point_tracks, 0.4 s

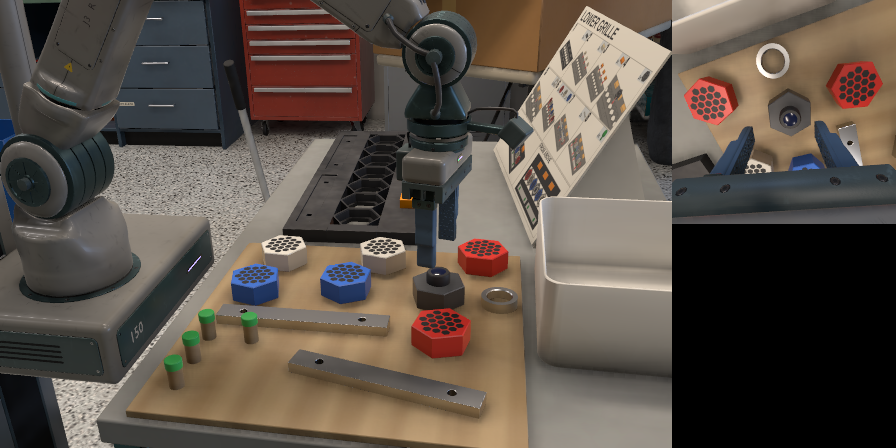R 118 22 835, 4 91 41, -43 38 -82, 67. Camera 1276, -5 -91 -41
0: (437.8, 143.3, 0.787)
1: (447.5, 227.1, 0.871)
2: (424.2, 257.4, 0.800)

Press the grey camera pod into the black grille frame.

0: (439.1, 156.1, 0.783)
1: (449.2, 239.6, 0.867)
2: (425.2, 270.5, 0.796)
